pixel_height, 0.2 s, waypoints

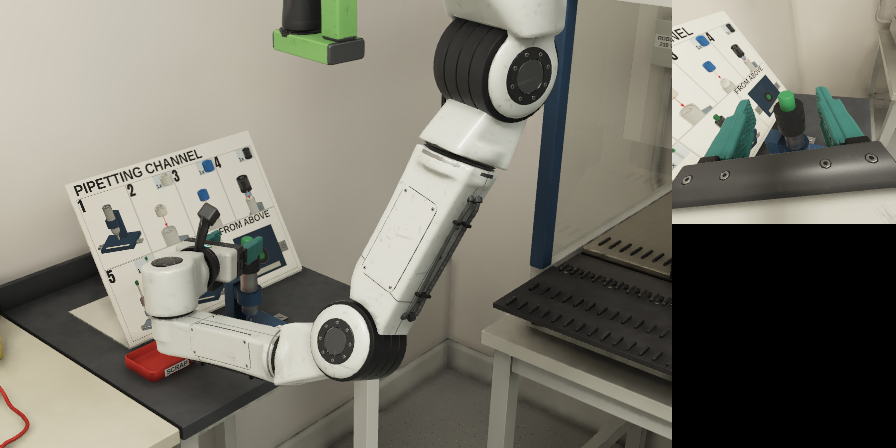R -167 646 1411, 33 14 93, 94 0 -33, 66. Base. Camera 840, 0 40 92, 100 0 0

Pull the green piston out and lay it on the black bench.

R239241190500500500484
